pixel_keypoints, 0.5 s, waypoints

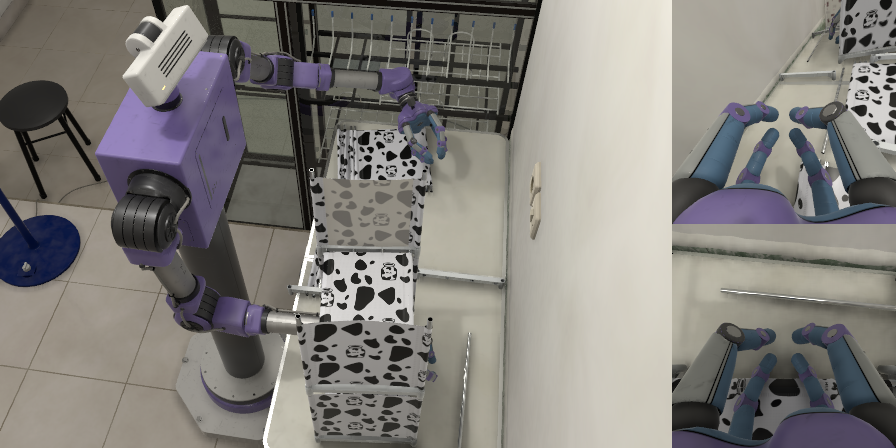R 229 378 1815, 68 46 57, -55 84 -2, 39, tips 0 -30 179, 29 0 179, 1 28 178, -28 -1 178. L 299 -212 2121, 37 88 -31, -80 13 -59, 29, tips 0 24 179, 25 0 179, 0 -24 179, -25 0 179. Camera 1743, -4 -60 -80

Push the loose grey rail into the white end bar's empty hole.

R548690501584698501570730501t500500499i500500500m497503501r497503501 L581346500t500500500i500500500m500500500r500500500
